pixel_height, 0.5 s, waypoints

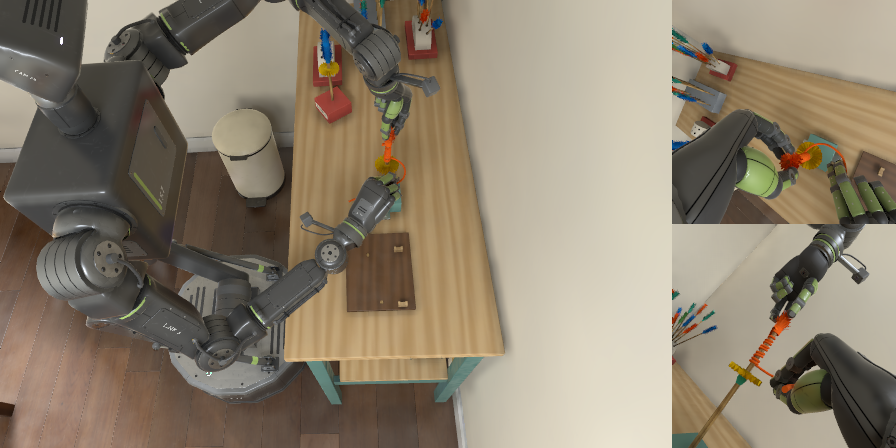R 54 881 590, 58 45 68, 29 -89 34, 0, tips 15 42 123, 23 48 125, 6 48 125, -10 43 56, -22 42 51. L 53 777 649, -19 94 -29, -51 -35 -79, 16, tips 15 -32 124, 24 -61 125, 6 -63 126, -10 -43 56, -22 -42 51. Base. Camera 1056, -7 87 48, 100 8 0

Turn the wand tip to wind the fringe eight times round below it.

R390181174t502515494i497491496m499494496r500500500l500500501 L389131279499618500484t501486496i499506498m499511495r500500500l501501501 B500500500
